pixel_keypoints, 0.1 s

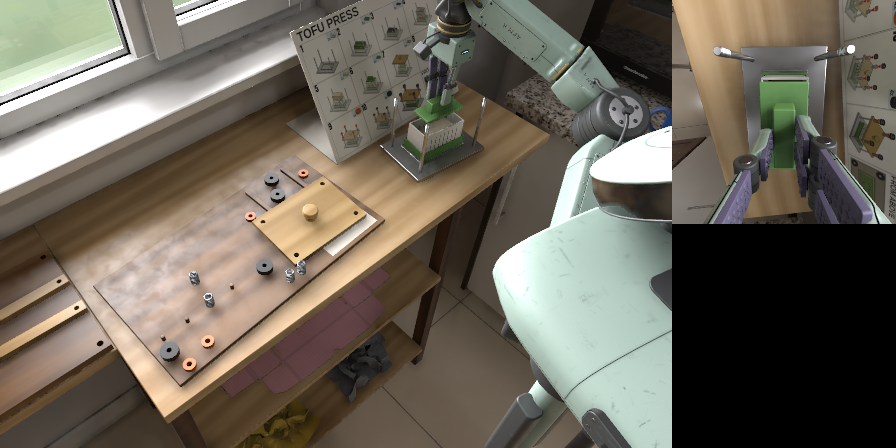R 223 -276 1162, 0 65 76, -54 -64 54, 19. Base. Camera 864, 1 -65 -76

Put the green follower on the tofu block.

R611239513607319514597307510 B500500500
